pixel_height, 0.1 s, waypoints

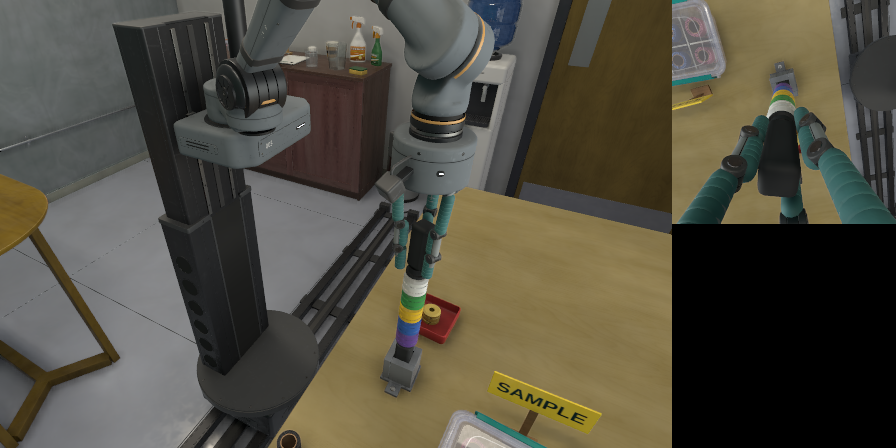R 123 378 458, 1 100 -1, -100 1 1, 33. Camera 654, 0 57 82, 100 0 0

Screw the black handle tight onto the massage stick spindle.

R416258276500574500495
